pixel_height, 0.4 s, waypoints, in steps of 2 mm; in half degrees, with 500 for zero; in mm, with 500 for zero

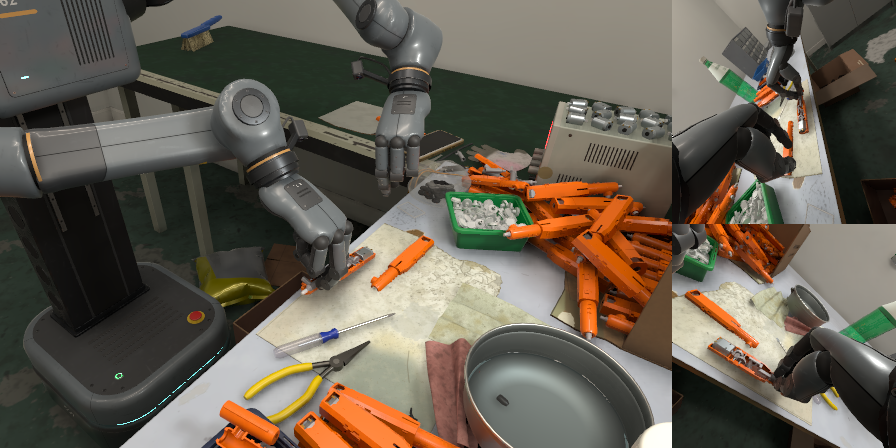R -11 399 457, 1 100 -6, 78 -4 -62, 0, tips 17 38 123, 24 51 124, 6 56 125, -13 42 57. L 95 352 614, 8 99 -12, 25 10 96, 4, tips 17 -32 124, 25 -61 124, 6 -44 75, -13 -40 67. Camera 1192, 1 57 82, 100 -2 0

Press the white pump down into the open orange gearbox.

R321278391500500501501t501506498i500500500m500494497r500499500 L391182420500500501499t500499500i500500500m500500499r500500500
